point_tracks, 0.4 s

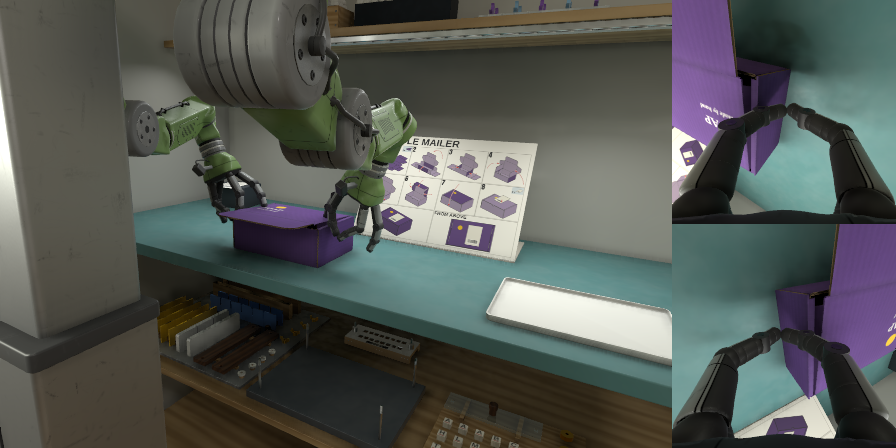R 16 15 923, -35 80 49, -72 -56 41, 0, tips 19 -10 147, 18 4 144, -18 62 147, -18 -66 147. L -242 -29 1060, 36 93 10, -85 28 44, 0, tips 19 10 147, 18 -5 144, -18 -65 146, -18 66 147. Base. Camera 320, 3 -97 -25
0: (363.4, 182.7, 0.864)
1: (345.6, 232.4, 0.919)
2: (338.9, 227.1, 0.927)
3: (0.019, -0.010, 0.147)
4: (0.018, 0.004, 0.144)
5: (-0.018, 0.062, 0.147)
6: (-0.018, -0.066, 0.147)
10: (218.6, 165.7, 1.048)
11: (234.5, 212.4, 1.065)
12: (240.6, 210.0, 1.056)
13: (0.019, 0.010, 0.147)
14: (0.018, -0.005, 0.144)
15: (-0.018, -0.065, 0.146)
16: (-0.018, 0.066, 0.147)
base: (0.000, 0.000, 0.000)

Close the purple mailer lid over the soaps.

0: (363.7, 183.4, 0.864)
1: (346.1, 233.2, 0.918)
2: (339.4, 228.0, 0.927)
3: (0.019, -0.009, 0.146)
5: (-0.018, 0.066, 0.148)
10: (232.6, 145.4, 1.027)
11: (242.0, 194.8, 1.046)
12: (248.4, 193.3, 1.036)
13: (0.019, 0.004, 0.147)
14: (0.018, -0.004, 0.146)
15: (-0.018, -0.056, 0.147)
16: (-0.018, 0.060, 0.147)
